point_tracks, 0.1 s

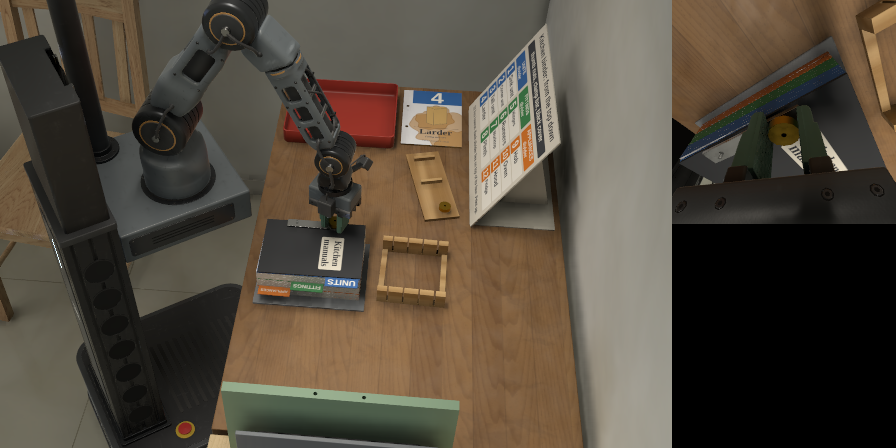R -2 -7 1891, 0 69 73, 89 34 -32, 26. Base. Camera 1464, 0 -69 -73
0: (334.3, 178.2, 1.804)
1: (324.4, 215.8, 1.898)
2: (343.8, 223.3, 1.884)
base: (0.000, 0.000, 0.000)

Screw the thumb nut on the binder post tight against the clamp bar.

0: (334.1, 177.9, 1.803)
1: (331.4, 216.3, 1.896)
2: (336.6, 222.2, 1.884)
